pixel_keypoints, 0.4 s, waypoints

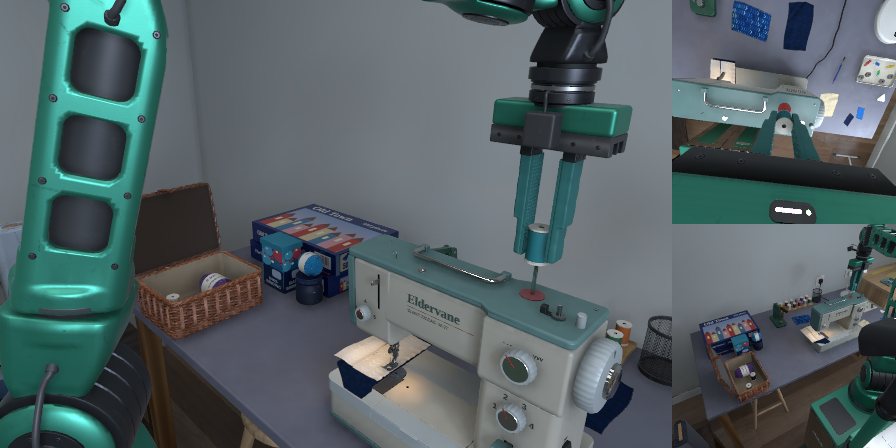R 238 26 579, 0 94 34, 69 25 -68, 26. Camera 574, 0 -94 -34

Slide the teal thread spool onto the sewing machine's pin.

R714389503683532500716546507
